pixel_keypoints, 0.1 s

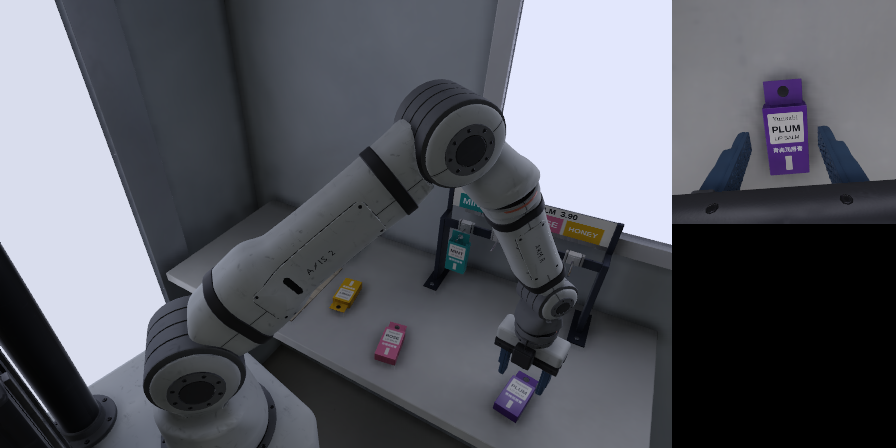R 354 291 818, 7 82 57, 73 35 -58, 61. Base. Camera 1594, -4 -82 -57

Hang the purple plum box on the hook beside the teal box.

R696669510662715507703751509 B500500500
